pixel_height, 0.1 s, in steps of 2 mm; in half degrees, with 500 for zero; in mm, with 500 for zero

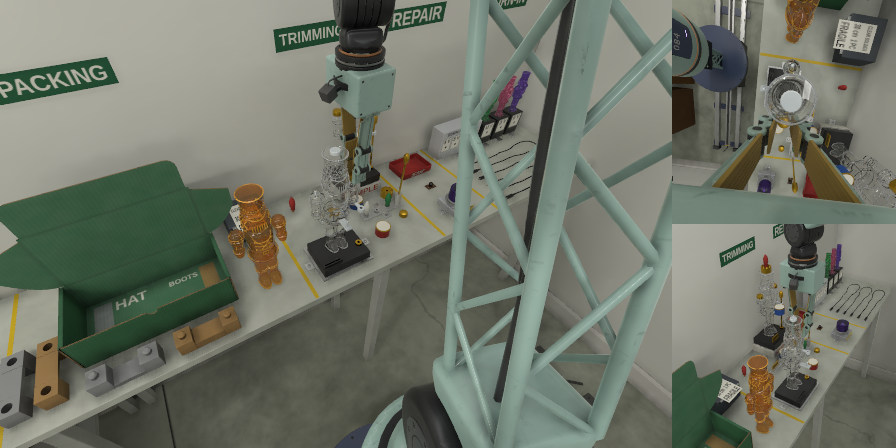R 43 463 626, 0 100 0, -50 0 87, 25. Camera 1487, 0 72 70, 100 0 0

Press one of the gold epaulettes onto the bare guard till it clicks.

R353173505500500500475
